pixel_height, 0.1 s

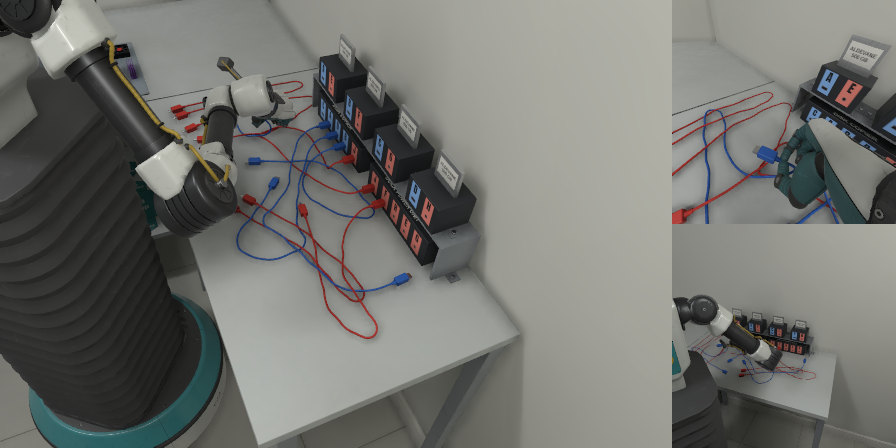R -129 761 995, -30 91 28, 65 -1 76, 0, tips 18 37 106, 19 51 108, 7 45 63, -10 43 56, -22 42 51. Base. Camera 825, 4 75 66, 100 -6 0

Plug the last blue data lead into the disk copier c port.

R268116066499535499500t501510495i502490493m500500500r500500500l501500501
